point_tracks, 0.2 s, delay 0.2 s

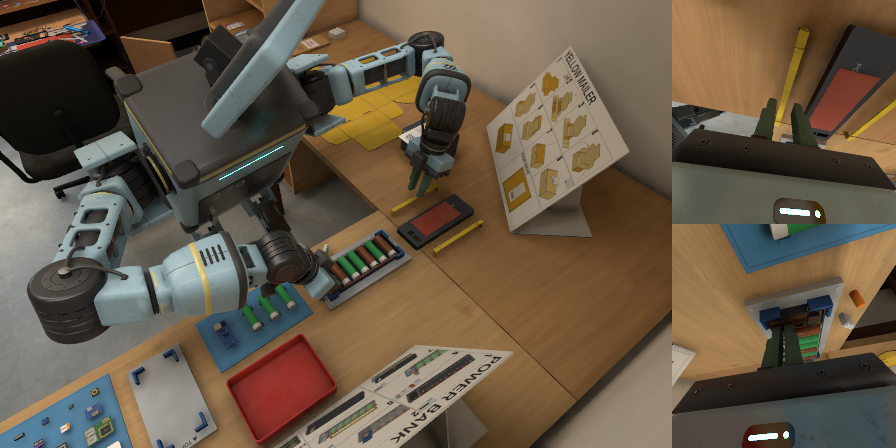R -6 126 889, 44 33 83, -56 -62 54, 4. L 205 -89 1043, -17 73 66, 57 62 -54, 22. Base. Camera 802, -4 -64 -77
0: (303.9, 268.1, 0.789)
1: (335.2, 285.1, 0.882)
2: (329.0, 277.3, 0.895)
10: (431.2, 147.8, 0.963)
11: (421.3, 192.8, 1.031)
12: (410.2, 183.3, 1.054)
base: (0.000, 0.000, 0.000)

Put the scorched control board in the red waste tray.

0: (290.3, 280.0, 0.739)
1: (325.6, 297.6, 0.831)
2: (317.9, 287.5, 0.847)
10: (431.1, 147.7, 0.963)
11: (421.3, 192.7, 1.031)
12: (410.1, 183.2, 1.054)
